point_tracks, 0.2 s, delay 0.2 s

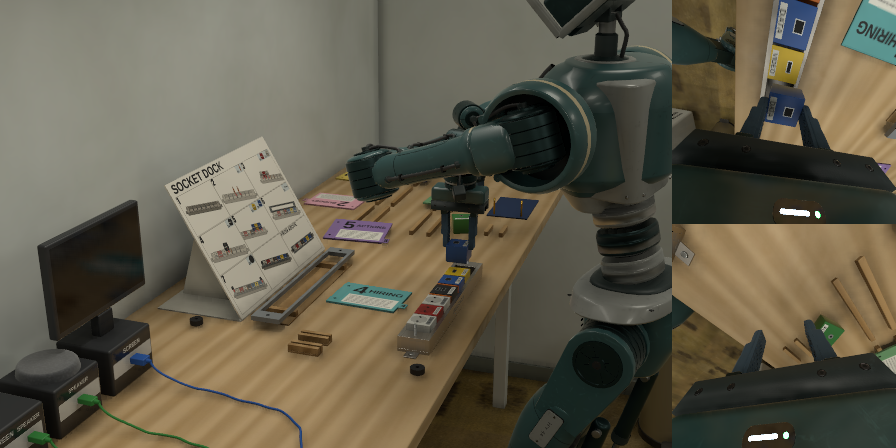R 307 -48 2161, 4 95 32, -61 -23 76, 55. L 258 38 1939, 2 95 32, -93 -10 36, 43. Base. Camera 757, -2 -95 -32
0: (467.1, 152.6, 2.123)
1: (478.2, 206.0, 2.133)
2: (455.2, 199.0, 2.190)
10: (459.2, 186.0, 1.901)
11: (443.4, 239.3, 1.951)
12: (472.8, 242.6, 1.928)
base: (0.000, 0.000, 0.000)

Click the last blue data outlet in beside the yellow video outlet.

0: (467.1, 152.6, 2.123)
1: (478.2, 206.0, 2.133)
2: (455.1, 199.0, 2.189)
10: (462.4, 187.3, 1.900)
11: (448.7, 240.9, 1.948)
12: (473.6, 243.6, 1.929)
